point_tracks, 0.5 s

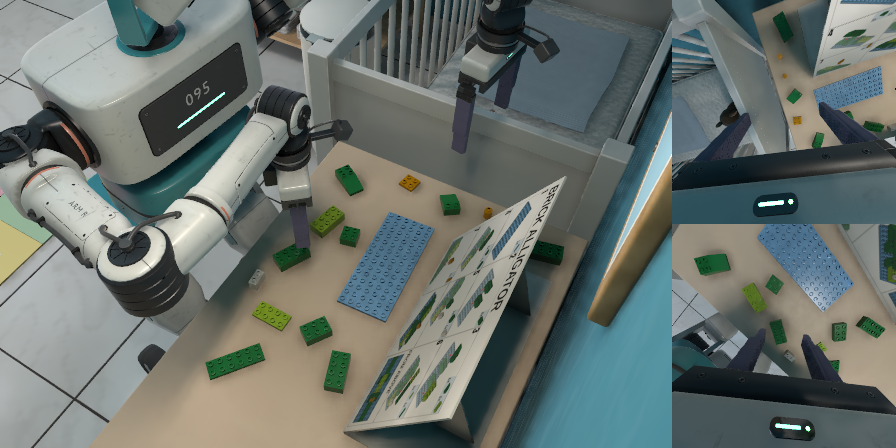R -62 -1 1085, 4 61 79, 15 78 -61, 67. L 251 -176 1088, 4 61 79, -64 62 -45, 128. Base. Camera 977, -4 -61 -79
0: (292.1, 175.8, 0.989)
1: (296.1, 202.9, 1.111)
2: (302.0, 242.4, 1.058)
10: (491.5, 65.1, 0.993)
11: (456.9, 145.5, 1.055)
12: (502.5, 98.3, 1.122)
base: (0.000, 0.000, 0.000)

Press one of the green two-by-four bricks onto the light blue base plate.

0: (281.0, 196.3, 1.043)
1: (278.2, 225.4, 1.157)
2: (298.4, 252.9, 1.118)
10: (491.5, 65.2, 0.993)
11: (456.8, 145.6, 1.055)
12: (502.5, 98.3, 1.122)
